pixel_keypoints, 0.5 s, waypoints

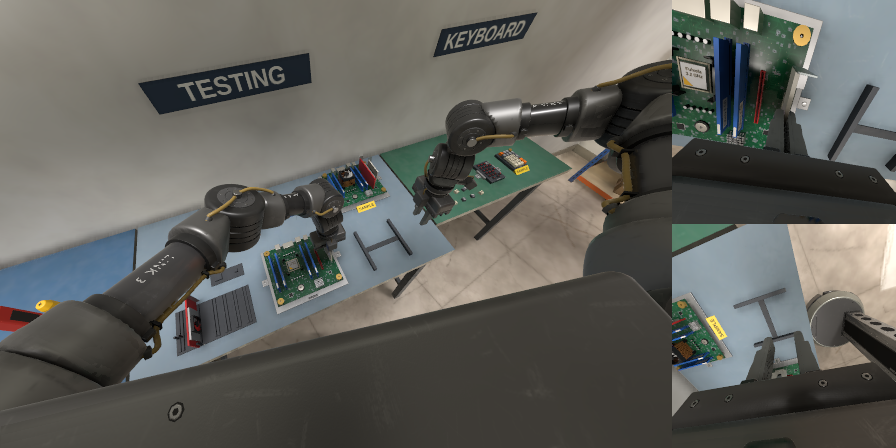R 252 -23 666, 0 55 84, 33 79 -52, 28. L -28 93 819, -1 54 84, 92 -33 22, 4. Base. Camera 814, 0 -55 -84

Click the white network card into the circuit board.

R598445504579477503587496503 L491514516494539513490540516 B500500500
